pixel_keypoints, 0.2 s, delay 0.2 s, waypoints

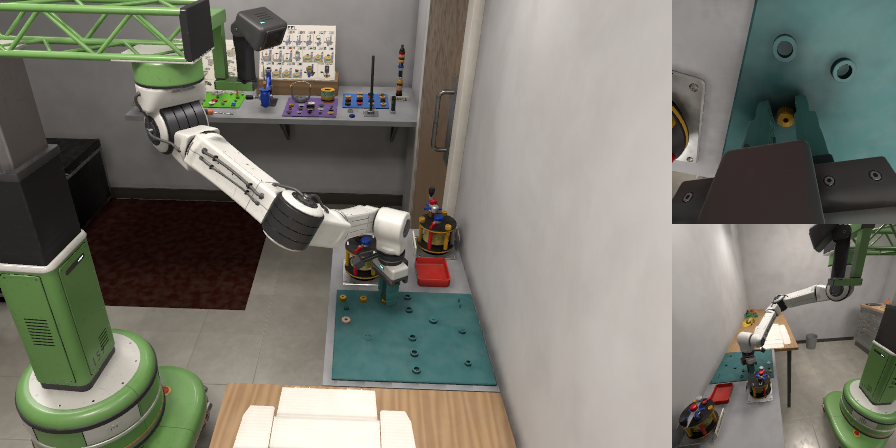R 136 195 1384, -1 86 51, 47 45 -76, 24. Base. Camera 897, 1 -86 -51

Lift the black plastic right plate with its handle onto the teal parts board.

R554527481547580482556592481 B500500500
